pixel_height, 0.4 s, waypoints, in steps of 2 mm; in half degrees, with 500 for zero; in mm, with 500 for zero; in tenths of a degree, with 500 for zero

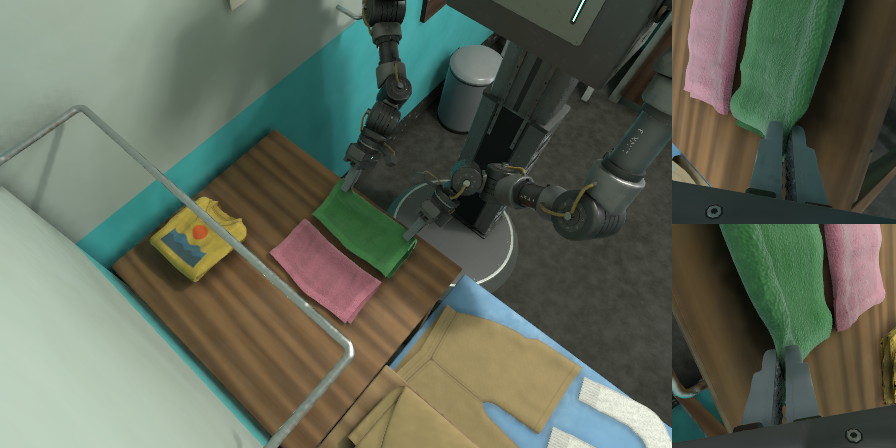R 9 1069 668, -45 71 -54, -48 -70 -52, 5. L 170 1070 519, -60 70 -39, 48 71 52, 5. Base. Camera 1882, -2 89 46, 100 2 0

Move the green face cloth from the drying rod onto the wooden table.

R351184399497500503495 L413231398497500503495 B500500500
